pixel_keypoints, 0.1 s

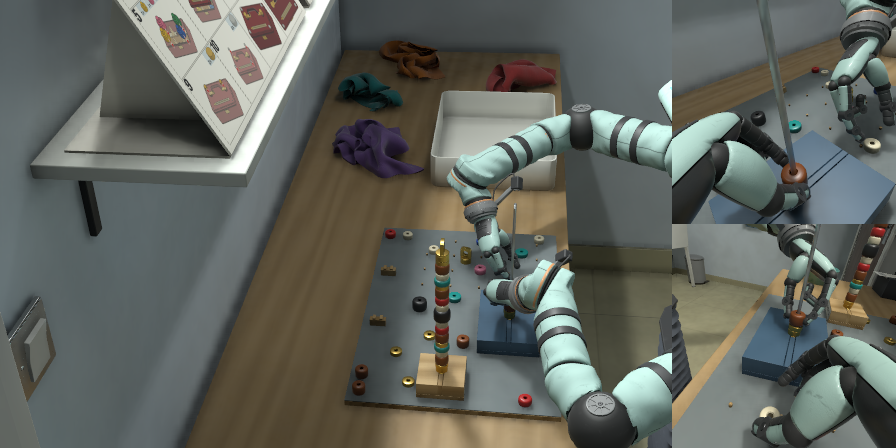R 338 90 1913, 58 78 25, -36 52 -77, 23, tips 13 14 104, 13 64 105, 5 36 63. L 311 142 1796, 30 40 87, 90 19 -39, 9, tips 13 -24 104, 13 -52 105, 5 -37 53. Base. Camera 1176, -5 -84 -54

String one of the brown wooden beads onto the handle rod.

R641496500677561499672577501t500500500i500500499m500500501 L660582500675618501665615499t500492498i501507498m500499499 B500500500
